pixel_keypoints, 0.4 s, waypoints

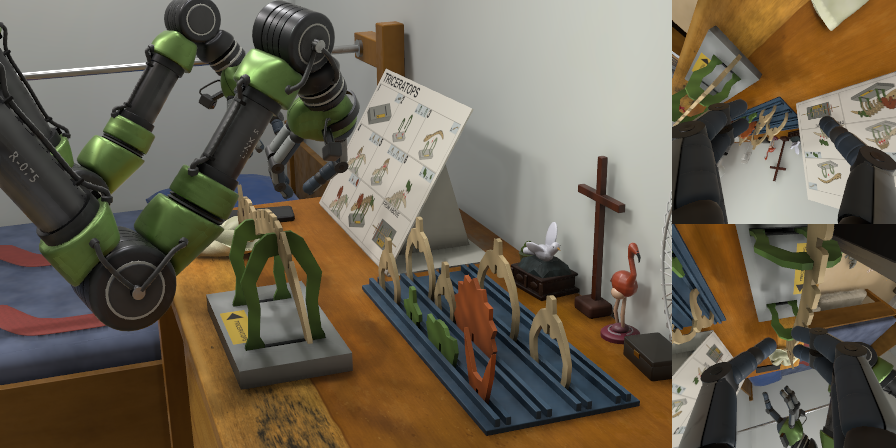R -50 -54 1311, -29 73 62, -92 -4 -39, 17, tips 0 -17 145, 12 17 146, -12 17 146. L -113 -131 1606, 38 92 -9, 47 -10 88, 79, tips 0 49 145, 12 -48 147, -12 -47 147. Base. Camera 593, -4 -95 -32

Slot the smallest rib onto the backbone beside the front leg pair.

R548349573547478528518473530t500499500i500501500m500501500 L404282501448379502414382499t500500500i500500500m500500500
